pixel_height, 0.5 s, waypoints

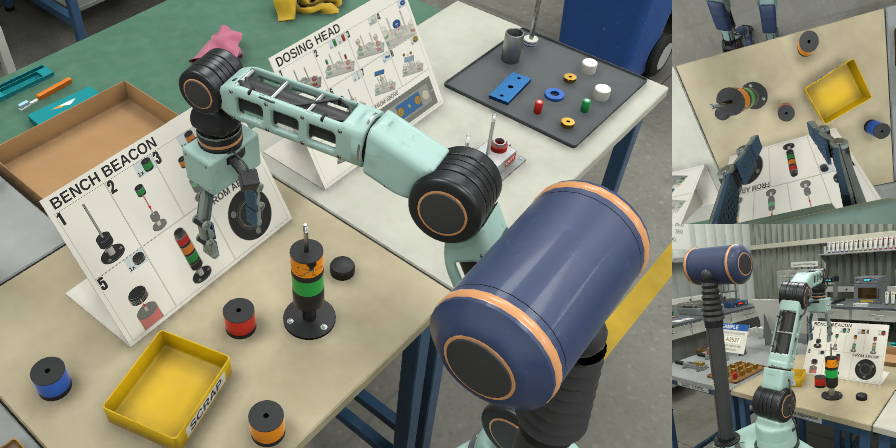R -166 852 839, -1 100 0, -66 0 -75, 80. Base. Camera 1100, 0 71 71, 100 0 0

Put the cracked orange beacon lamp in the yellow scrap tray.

R290205286500500500500 B500500500
